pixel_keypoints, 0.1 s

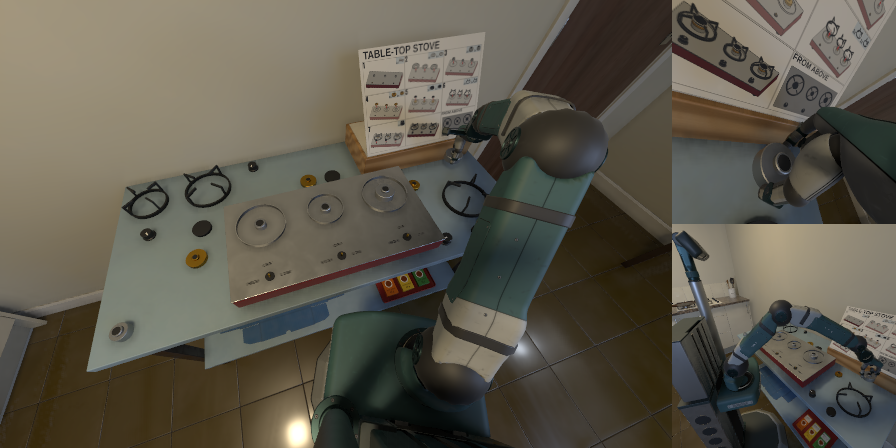R 408 -242 831, 0 54 84, 35 -79 51, 33, tips 15 14 125, 15 79 125, 6 43 67. Base. Camera 658, 0 -54 -84

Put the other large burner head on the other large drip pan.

R629333438612389449613378442t500513499i501488499m500500498 B500500500
